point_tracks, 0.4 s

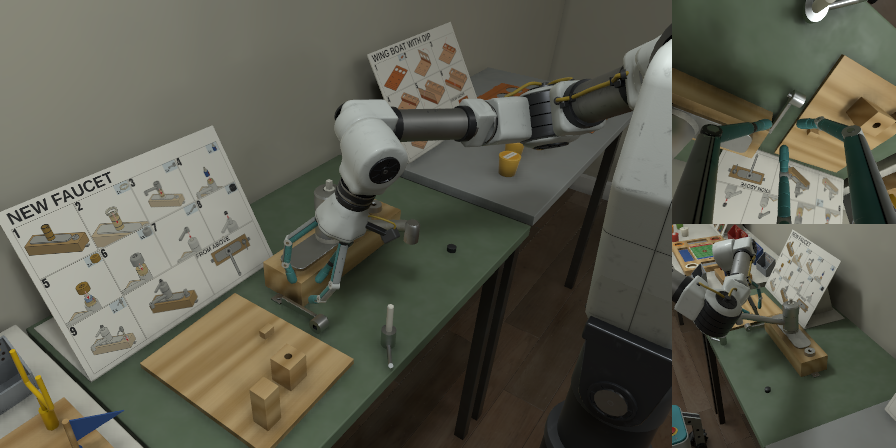R -47 106 976, -35 71 61, -63 31 -72, 43, tips 0 -28 200, 24 14 200, -24 14 200. Base. Camera 718, 0 -83 -56
0: (332.0, 235.8, 0.902)
1: (319.6, 276.3, 0.998)
2: (295.8, 290.1, 0.953)
3: (0.000, -0.028, 0.200)
4: (0.024, 0.014, 0.200)
5: (-0.024, 0.014, 0.200)
base: (0.000, 0.000, 0.000)

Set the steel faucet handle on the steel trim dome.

0: (306.2, 236.6, 0.925)
1: (309.3, 287.8, 1.001)
2: (296.5, 296.3, 0.979)
3: (0.000, -0.020, 0.199)
4: (0.016, 0.009, 0.199)
5: (-0.016, 0.009, 0.200)
